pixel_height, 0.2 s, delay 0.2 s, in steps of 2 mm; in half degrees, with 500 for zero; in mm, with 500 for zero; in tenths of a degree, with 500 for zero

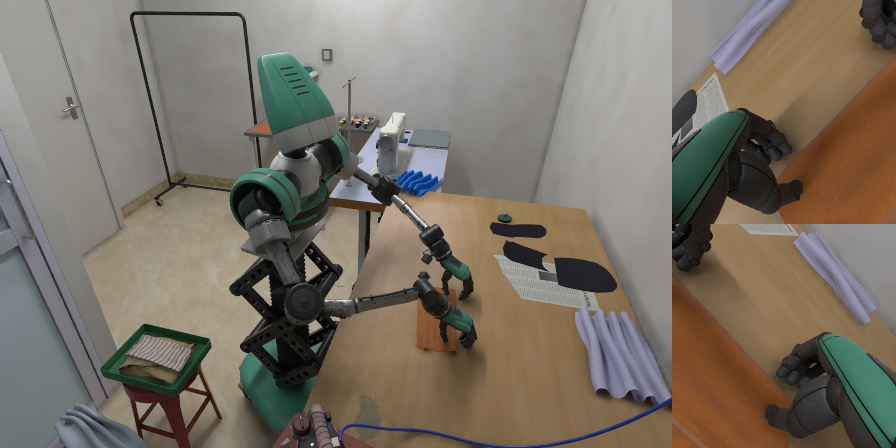R 339 914 880, 1 100 0, 100 -1 4, 33, tips 15 23 125, 21 70 126, 4 70 125, -12 71 122, -28 73 110. L 389 913 1080, 0 100 0, -88 0 47, 32, tips 15 -24 125, 21 -70 126, 4 -70 125, -13 -71 122, -27 -72 109. Base. Camera 1731, -1 51 86, 100 1 0

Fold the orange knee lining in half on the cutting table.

R453338408500500500501t500500500i500500500m500500500r500499500l500500500 L453293408t500500500i500500500m500500500r500500500l500500500 B500500500
